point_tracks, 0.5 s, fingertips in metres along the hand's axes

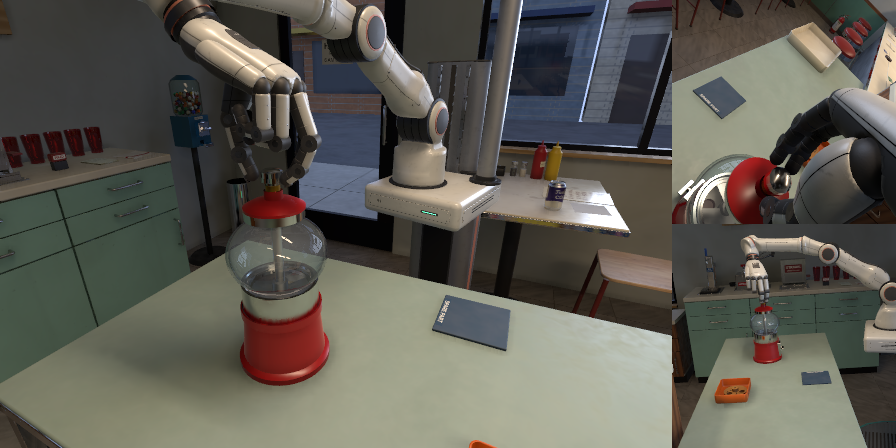R -94 -78 522, 1 93 37, 97 8 -23, 38, tips 21 36 176, 34 96 178, 9 96 178, -14 57 94, -30 55 85. Base. Camera 450, -1 -93 -38
0: (262.7, 78.5, 0.477)
1: (250.9, 167.6, 0.528)
2: (288.6, 169.6, 0.515)
3 thumb: (0.021, 0.036, 0.176)
4 index: (0.034, 0.096, 0.178)
5 middle: (0.009, 0.096, 0.178)
6 ring: (-0.014, 0.057, 0.094)
7 little: (-0.030, 0.055, 0.085)
base: (0.000, 0.000, 0.000)

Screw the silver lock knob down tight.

0: (262.8, 78.2, 0.477)
1: (255.4, 167.6, 0.527)
2: (284.5, 169.1, 0.517)
3 thumb: (0.022, 0.044, 0.176)
4 index: (0.034, 0.088, 0.178)
5 middle: (0.009, 0.089, 0.178)
